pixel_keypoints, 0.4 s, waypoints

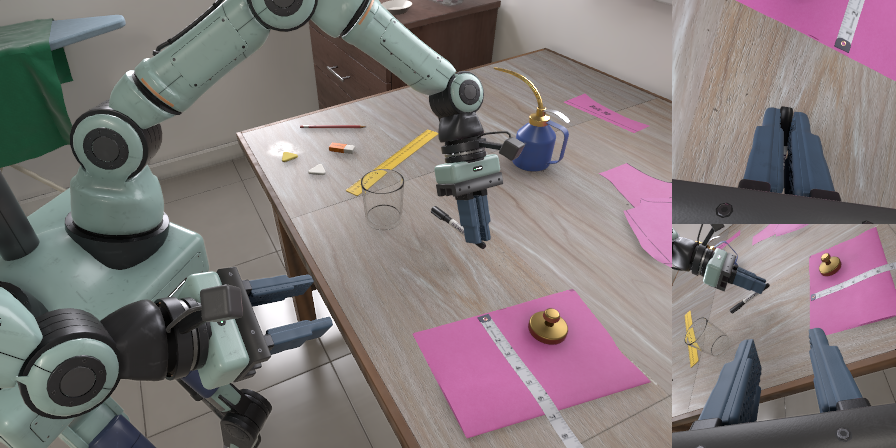R -30 87 502, 78 -8 62, 42 80 -43, 40. L 231 17 779, 19 97 15, -89 24 -38, 9. Camera 593, -9 -76 -64

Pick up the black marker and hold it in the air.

R444580627521545611534615622 L623415455643527445648522450
